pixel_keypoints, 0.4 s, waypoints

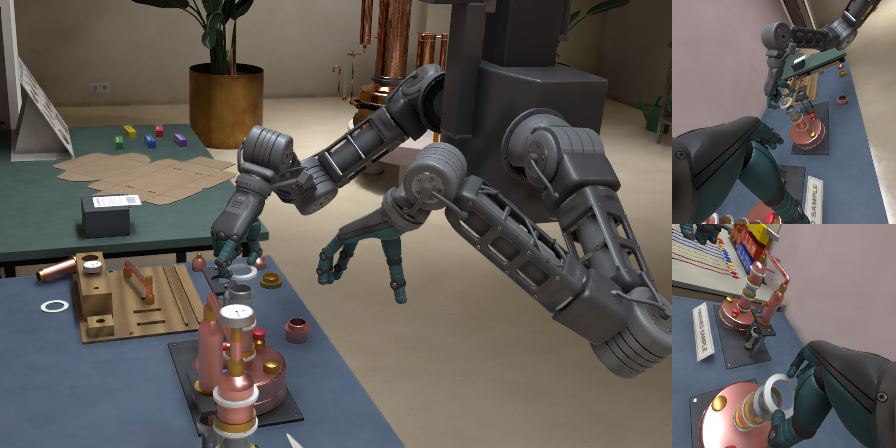R -169 84 1484, -4 92 39, -51 31 -80, 32, tips 16 14 110, 16 78 109, 6 45 64, -10 43 56. L 45 89 1258, -5 94 35, 81 24 -53, 96, tips 15 12 123, 21 -106 124, 4 -106 125, -13 -107 122. Base. Camera 851, 5 -94 -35

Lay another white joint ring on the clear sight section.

R403477499410566495397578503t501518495i502483494m500500500r500500500 L535475500562605500498572500
